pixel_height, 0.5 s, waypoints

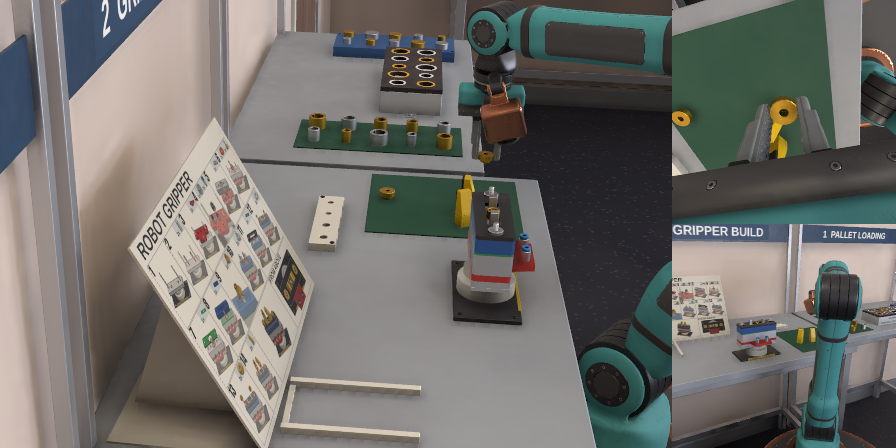R 287 705 1773, 0 100 1, 100 0 -8, 26. Camera 798, 1 43 90, 100 -3 0

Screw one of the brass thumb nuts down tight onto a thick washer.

R492137179499500500474
